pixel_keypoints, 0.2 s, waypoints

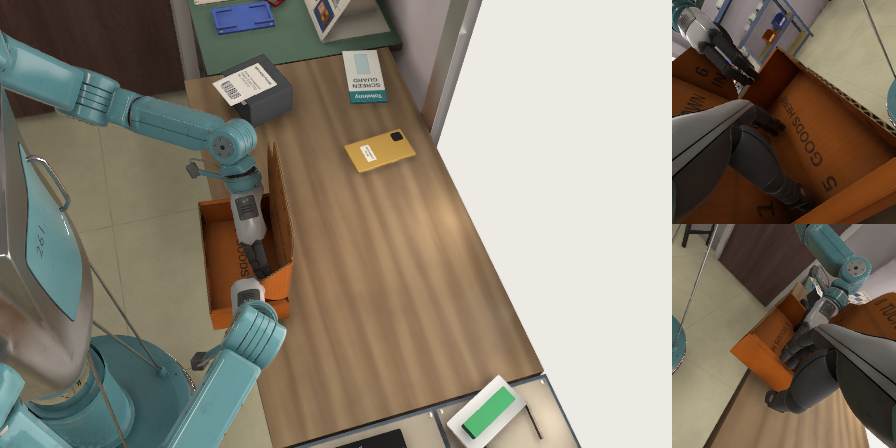R -140 161 1081, 2 49 87, -19 -85 48, 47, tips 13 20 124, 20 84 125, 4 81 123. L -152 47 1225, 9 52 85, -25 -81 52, 96, tips 11 11 123, 21 -100 126, 4 -101 125. Base. Camera 1883, 6 -53 -84

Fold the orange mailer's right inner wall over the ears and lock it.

R404599498417670497412620496t500501499i501499501m500499501 L407490509415503507425576510t504497501i501499499m500499500 B500500500
